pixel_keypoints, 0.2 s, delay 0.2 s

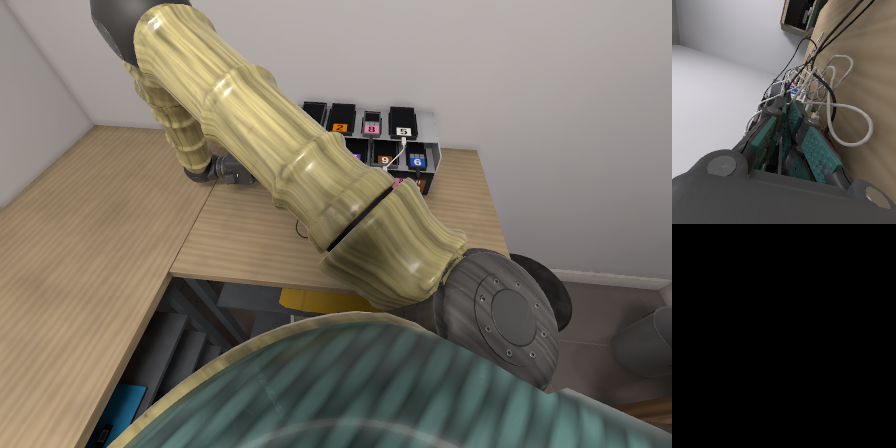R -154 -154 816, 100 3 -2, 0 62 78, 7. Base. Head -50 51. Camera 630, 0 -62 -78

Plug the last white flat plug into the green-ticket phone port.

R403416500444409495445425506 B500500500
